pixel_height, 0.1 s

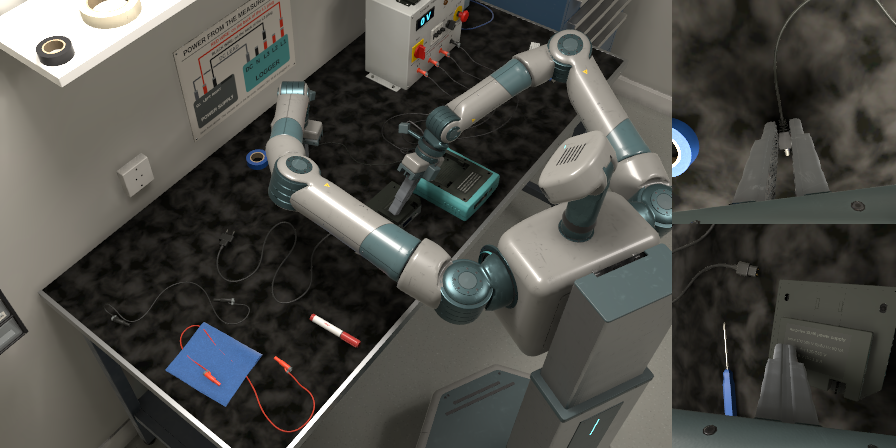R 111 1440 1229, -44 85 -28, 57 50 65, 0. L -141 1487 1427, 0 100 0, 96 0 -28, 14. Base. Camera 1501, -2 77 63, 100 3 0

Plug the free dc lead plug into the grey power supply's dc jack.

R394210052500500499500 L299166013500500500486 B500500500
